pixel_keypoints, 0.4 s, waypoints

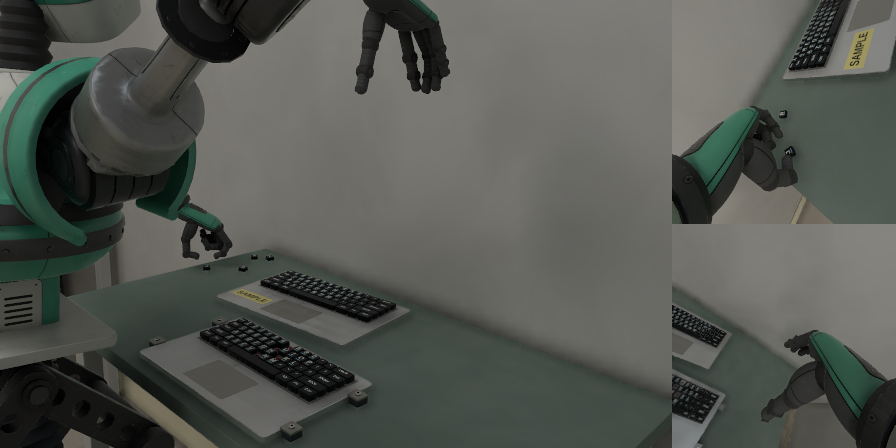R 75 -188 871, -3 96 27, 72 -17 67, 96, tips 15 -12 123, 21 106 124, 4 106 125, -13 107 122, -28 104 102. L -295 83 1481, -1 97 26, -99 3 -15, 17, tips 17 -24 107, 17 -70 108, 6 -43 74, -9 -40 66, -21 -39 60. Base. Camera 500, 2 -96 -26

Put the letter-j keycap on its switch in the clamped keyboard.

R559151501525292500582289500 L369487507365562507377561507t500501500i500500499m500500500r500501499l500500499 B500500500
